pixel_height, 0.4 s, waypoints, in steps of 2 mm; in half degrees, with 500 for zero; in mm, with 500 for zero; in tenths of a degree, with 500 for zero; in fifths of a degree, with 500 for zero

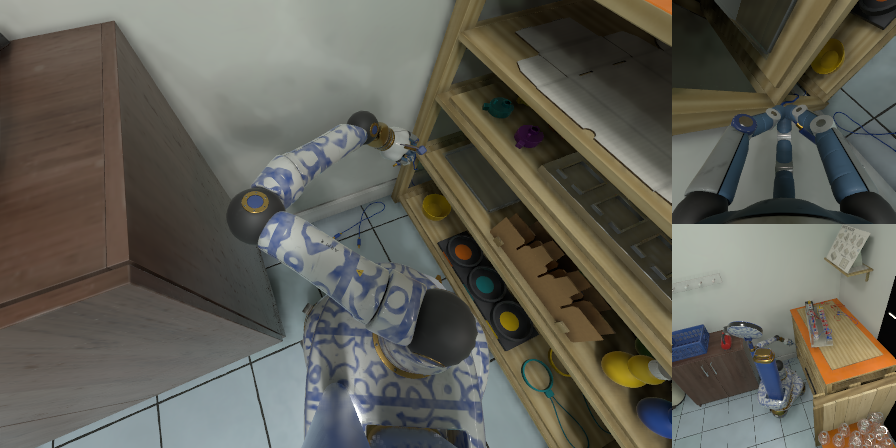R 225 619 556, 65 68 33, -61 73 -30, 0, tips 0 -5 148, 5 4 149, -6 4 149. Base. Head 3 63. Camera 1015, 0 89 46, 100 0 0

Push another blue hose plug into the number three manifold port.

R411149204499501502515t500516490i479487484m521488485 E499500
